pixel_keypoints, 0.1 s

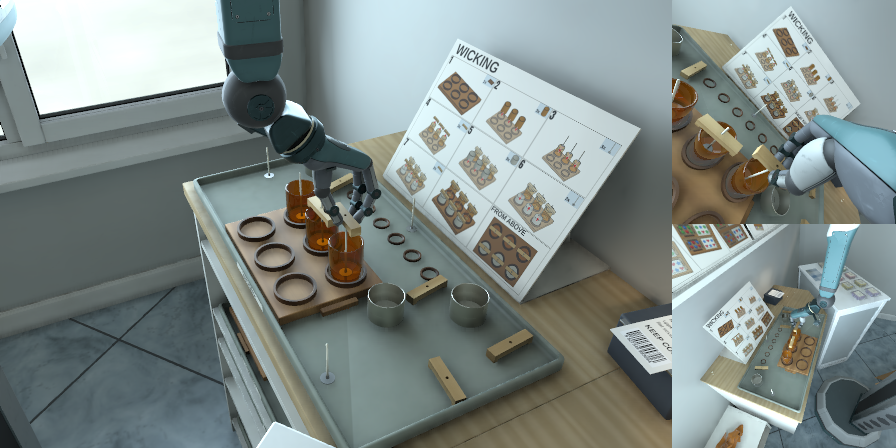R 16 -14 853, 8 86 51, 90 -29 34, 11, tips 15 33 124, 21 59 126, 4 59 125. Camera 627, 0 -81 -58

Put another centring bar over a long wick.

R503374503504491505516485501t502516495i499489496m500496498
